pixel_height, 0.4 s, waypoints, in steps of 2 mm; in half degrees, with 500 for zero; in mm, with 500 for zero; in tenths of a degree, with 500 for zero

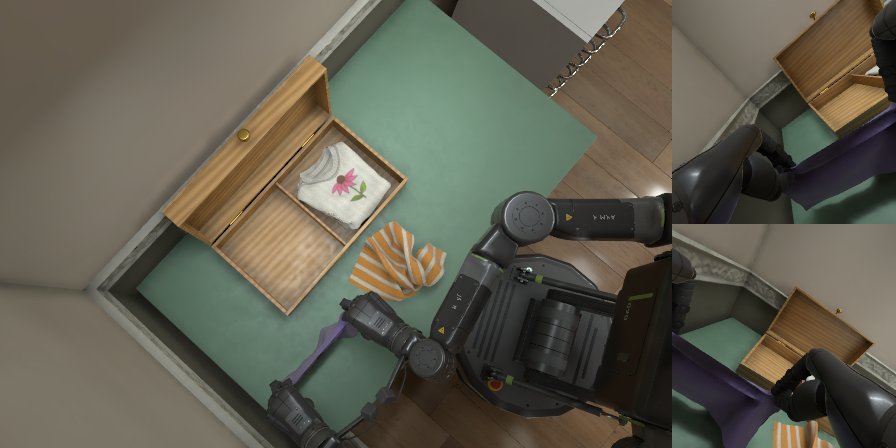R 29 1194 -2, -32 94 14, -70 -34 62, 0, tips 14 39 124, 25 47 125, 6 48 124, -10 43 56, -22 42 51. L -97 1194 -146, -26 94 23, 70 34 -62, 0, tips 15 -36 124, 24 -47 125, 6 -47 124, -10 -43 56, -22 -41 51. Base. Camera 2115, 0 99 15, 100 0 0

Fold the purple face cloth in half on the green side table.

R347312460500500499500t505535481i493484492m498485491r500500500l500500500 L284386460500500500500t505464482i493517491m498515490r499500500l500500500 B500500500
